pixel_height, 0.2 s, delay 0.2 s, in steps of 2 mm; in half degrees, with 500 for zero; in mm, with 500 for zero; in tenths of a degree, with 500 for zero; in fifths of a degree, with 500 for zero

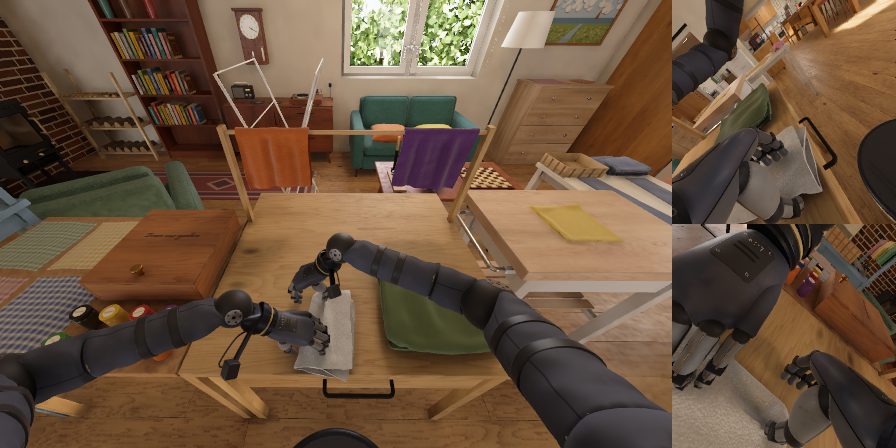R -72 601 350, 10 99 0, -99 10 1, 58, tips 15 10 124, 21 83 125, 4 84 125, -13 84 122, -28 86 109. L -72 599 208, 16 99 -1, -99 16 1, 58, tips 15 -10 124, 21 -83 126, 4 -83 125, -13 -84 122, -28 -86 109. Base. Head 0 41. Camera 1439, 0 66 75, 100 0 0

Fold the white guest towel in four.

R310297421500500513500t500499500m500500500r500500500l500500500 L306349422500500513499t500500500i500499500m500500500r500500500l500500500 B500500500
